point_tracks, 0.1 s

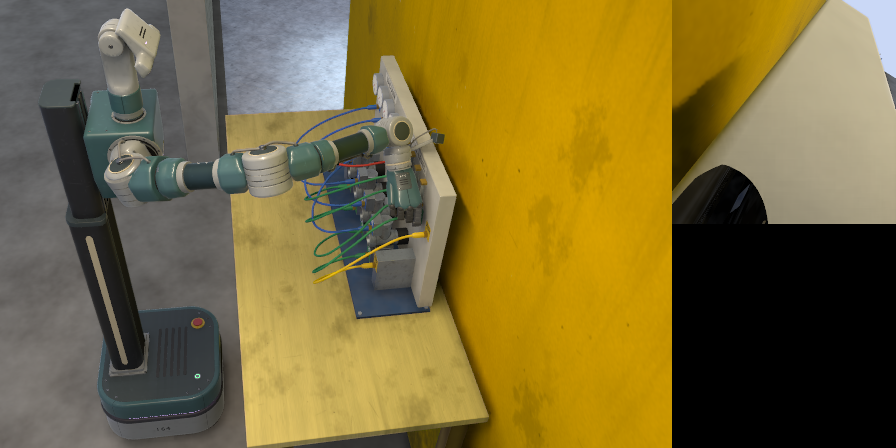R 184 -11 1588, 11 67 73, 14 72 -68, 3, tips 18 34 106, 19 59 108, 7 46 62, -10 43 56, -22 42 50. Base. Camera 1295, 5 -73 -68
0: (409.5, 183.3, 1.500)
1: (409.8, 215.1, 1.596)
2: (411.9, 221.9, 1.580)
3: (0.018, 0.034, 0.106)
4: (0.019, 0.059, 0.108)
5: (0.007, 0.046, 0.062)
6: (-0.010, 0.043, 0.056)
7: (-0.022, 0.042, 0.050)
base: (0.000, 0.000, 0.000)

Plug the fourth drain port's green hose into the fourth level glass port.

0: (409.7, 183.5, 1.500)
1: (409.7, 214.7, 1.598)
2: (412.2, 222.8, 1.579)
3: (0.018, 0.030, 0.107)
4: (0.019, 0.062, 0.108)
7: (-0.022, 0.042, 0.051)
